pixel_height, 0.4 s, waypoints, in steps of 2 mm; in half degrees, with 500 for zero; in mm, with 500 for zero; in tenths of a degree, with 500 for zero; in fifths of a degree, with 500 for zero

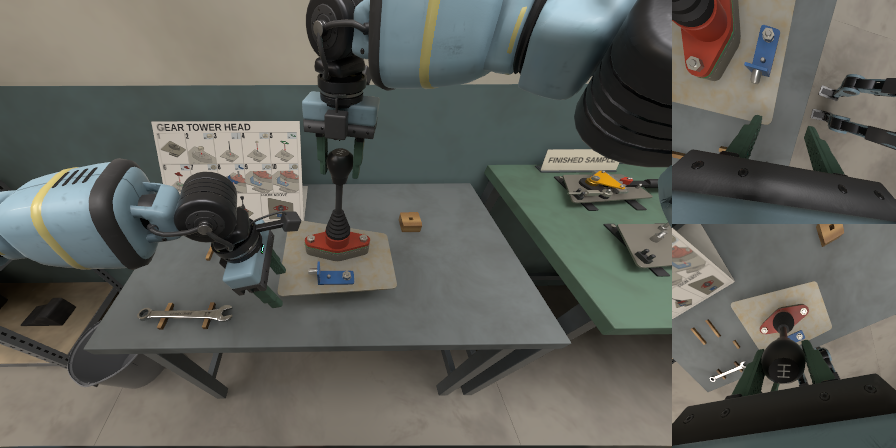R 7 260 396, -1 100 -1, 98 1 -22, 49. L -111 421 250, 26 96 2, 5 1 -100, 60. Base. Head 0 46. Camera 1336, 0 72 70, 100 0 0

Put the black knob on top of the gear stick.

R339169536500495500515 L276284458 B501500500
